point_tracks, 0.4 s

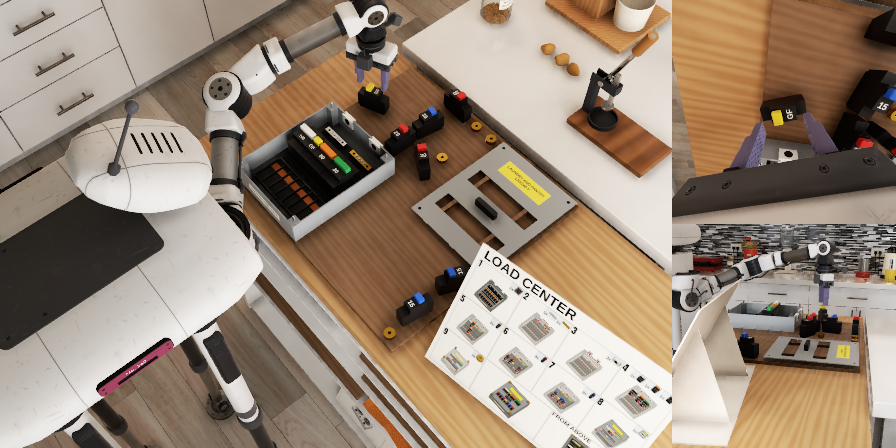R 87 -341 1837, 6 54 84, 87 38 -31, 53. Base. Camera 1476, -6 -54 -84
0: (370.4, 42.7, 1.736)
1: (358.1, 75.0, 1.848)
2: (385.4, 84.8, 1.825)
base: (0.000, 0.000, 0.000)

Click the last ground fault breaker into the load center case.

0: (371.0, 43.9, 1.741)
1: (358.7, 75.5, 1.853)
2: (385.5, 86.0, 1.830)
